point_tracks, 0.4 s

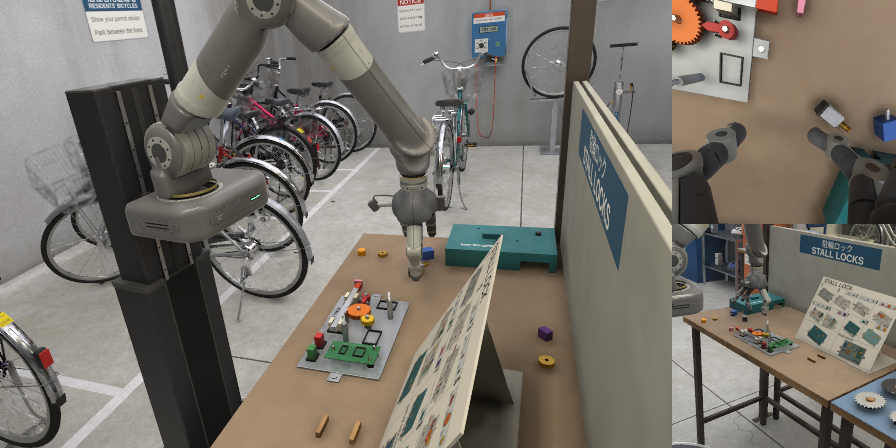R 187 81 1117, 10 92 37, 21 -39 90, 71, tips 0 -56 176, 30 124 157, 0 38 178, -30 124 157. Base. Camera 599, -10 -92 -38
0: (413.9, 209.5, 1.073)
1: (414.9, 267.3, 1.077)
2: (417.2, 249.5, 1.158)
3: (0.000, -0.056, 0.176)
4: (0.030, 0.124, 0.157)
5: (0.000, 0.038, 0.178)
6: (-0.030, 0.124, 0.157)
base: (0.000, 0.000, 0.000)

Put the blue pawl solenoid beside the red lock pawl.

0: (420.5, 195.2, 1.176)
1: (423.9, 245.9, 1.189)
2: (420.6, 234.8, 1.252)
3: (0.000, -0.039, 0.176)
4: (0.030, 0.124, 0.158)
5: (0.000, 0.030, 0.178)
6: (-0.030, 0.124, 0.158)
